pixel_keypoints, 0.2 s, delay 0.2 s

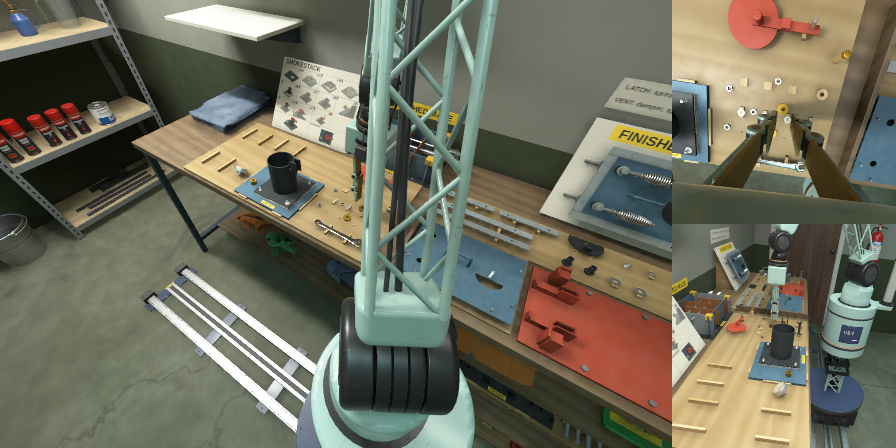R 88 -90 883, -3 67 74, 84 42 -35, 28. Base. Camera 678, 0 -67 -74

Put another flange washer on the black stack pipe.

R533416513523457512536466511 B500500500
